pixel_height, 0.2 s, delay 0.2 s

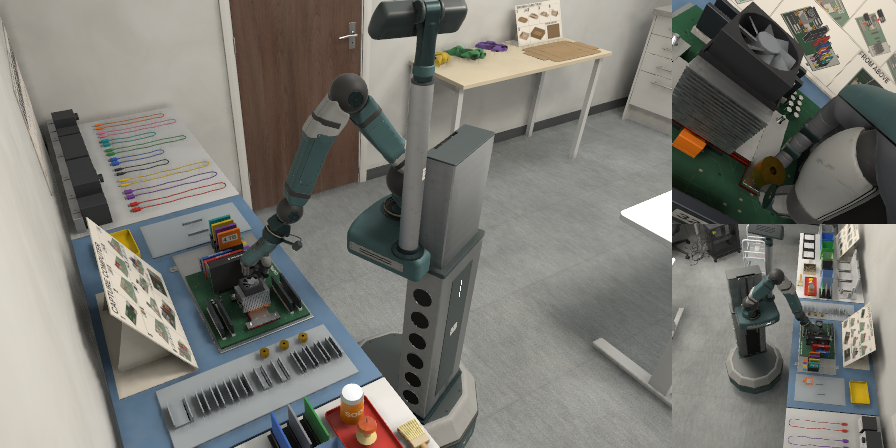R -232 1010 1181, 0 100 0, -93 0 -37, 7, tips 13 34 124, 14 68 127, 6 44 74. Base. Camera 1064, 0 57 82, 100 1 0

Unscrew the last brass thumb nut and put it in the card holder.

R255283053500497500498t502498501i501491498m500500501 B500500500
